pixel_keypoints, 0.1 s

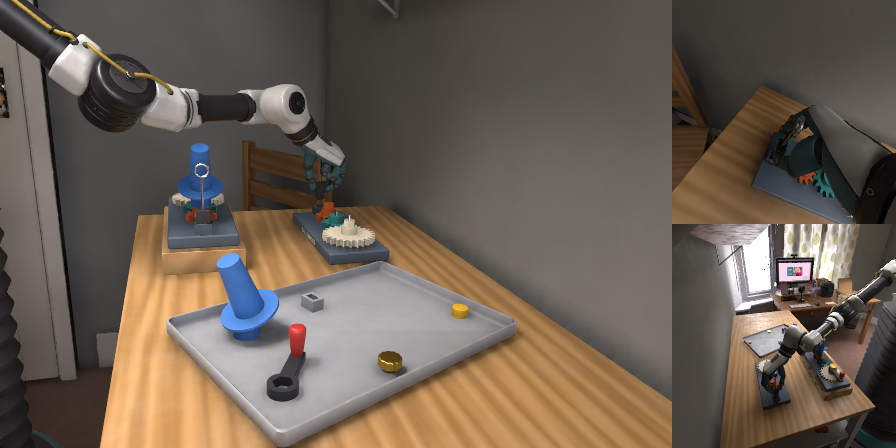R -35 -89 1179, -14 82 56, 95 -5 32, 19, tips 14 30 124, 23 64 125, 6 64 125, -11 43 56, -22 42 51. Base. Camera 354, 4 -96 -29

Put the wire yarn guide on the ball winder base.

R491372501479444504489443499t502520494i499490497m499491497r500500500l500500500 B500500500
